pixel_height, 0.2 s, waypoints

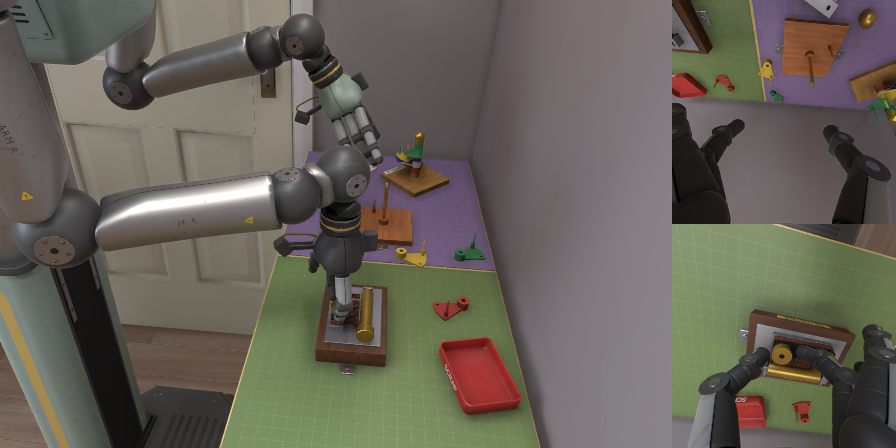R 17 584 640, -1 100 0, -20 0 98, 30, tips 0 -26 145, 23 90 139, 0 22 146, -23 90 139. L 82 443 927, 57 82 -7, 10 1 100, 92, tips 0 56 145, 23 -102 129, 0 -54 147, -23 -102 129. Base. Camera 666, 2 56 83, 100 -3 0

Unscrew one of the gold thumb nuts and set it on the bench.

R336301083500555500499t500501500i500510493m500501500r500511492 L372143223500500500501t500500500i500500500m500499500r500500500 B500500500
